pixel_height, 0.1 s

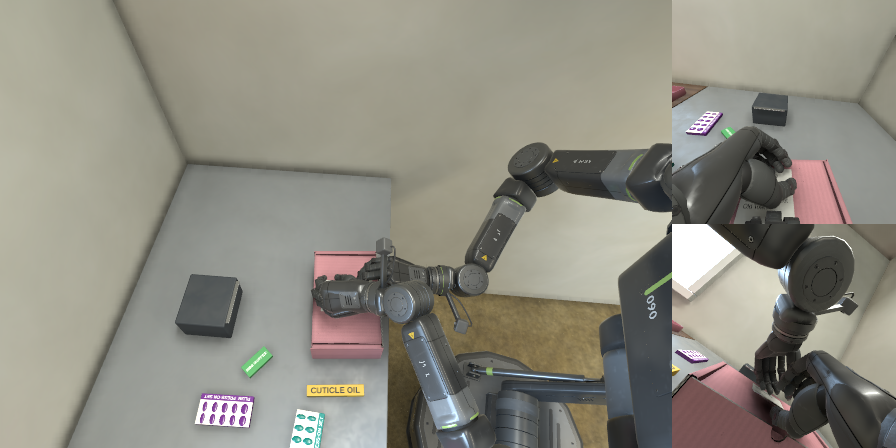R 63 779 360, -82 57 0, -57 -82 0, 23, tips 15 25 124, 21 63 125, 4 63 126, -12 63 122, -27 66 109. L -10 776 389, -18 75 64, 97 1 26, 15, tips 15 -32 124, 21 -61 125, 4 -61 125, -13 -61 122, -27 -64 110. Base. Camera 880, 0 82 57, 100 0 0

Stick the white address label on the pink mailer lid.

R366292102500500500499t500502500i500500500m500500500r500500500l500500500 L331280100500500499500t500499499i500500500m500500500r499498501l498499500 B500500500
